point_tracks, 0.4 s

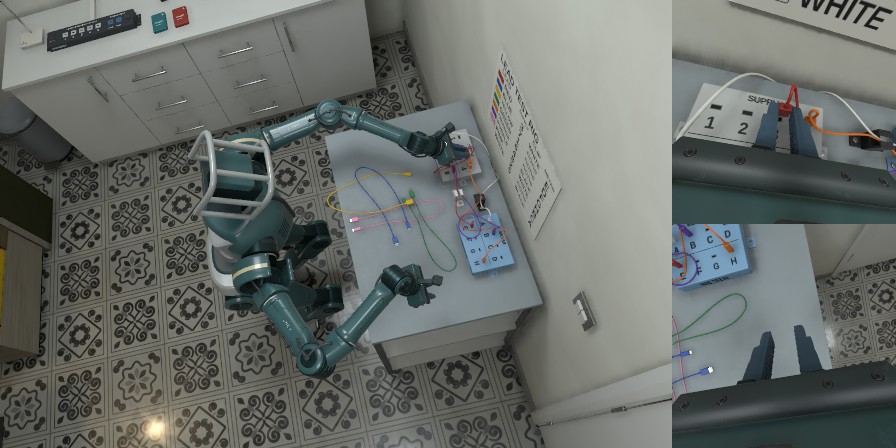R 272 195 1553, 56 24 79, 19 89 -40, 26. L 439 -244 1816, 85 7 53, 19 89 -42, 15. Base. Camera 1699, -16 -38 -91
0: (409.9, 283.4, 1.458)
1: (426.2, 282.2, 1.563)
2: (430.3, 297.1, 1.544)
10: (437.3, 146.3, 1.753)
11: (465.0, 155.7, 1.809)
12: (462.0, 147.2, 1.824)
base: (0.000, 0.000, 0.000)

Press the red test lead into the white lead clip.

0: (409.9, 283.3, 1.458)
1: (426.2, 282.0, 1.563)
2: (430.4, 296.9, 1.544)
10: (436.0, 146.0, 1.758)
11: (463.1, 153.6, 1.817)
12: (461.4, 148.7, 1.825)
